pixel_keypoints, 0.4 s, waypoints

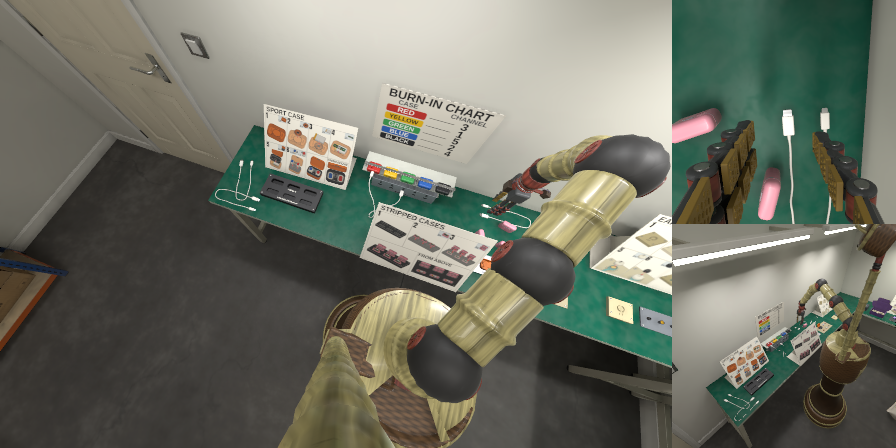R 667 -79 1060, 3 32 95, 34 -89 30, 50. Base. Camera 1094, 0 -36 -93

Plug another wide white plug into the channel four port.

R680458534661488528662466530 B500500500
